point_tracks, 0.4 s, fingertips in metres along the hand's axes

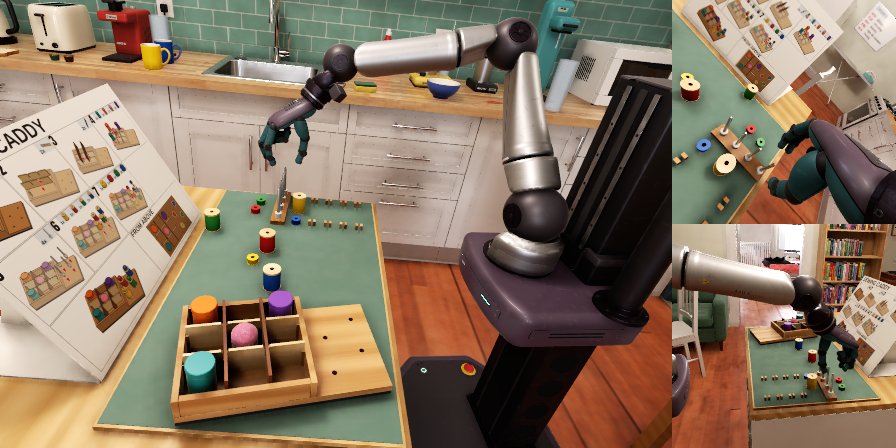R -115 -149 897, -9 85 52, -97 5 -25, 44, tips 15 17 124, 24 76 125, 7 76 125, -10 40 66, -21 39 59. Base. Camera 1310, 10 -85 -52
0: (285.9, 104.3, 0.835)
1: (298.5, 157.4, 0.905)
2: (270.2, 157.6, 0.889)
3 thumb: (0.015, 0.017, 0.124)
4 index: (0.024, 0.076, 0.125)
5 middle: (0.007, 0.076, 0.125)
6 ring: (-0.010, 0.040, 0.066)
7 little: (-0.021, 0.039, 0.059)
base: (0.000, 0.000, 0.000)

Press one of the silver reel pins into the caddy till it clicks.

0: (286.2, 117.1, 0.849)
1: (296.2, 168.5, 0.918)
2: (271.9, 168.5, 0.904)
3 thumb: (0.015, 0.021, 0.124)
4 index: (0.024, 0.073, 0.125)
5 middle: (0.007, 0.072, 0.125)
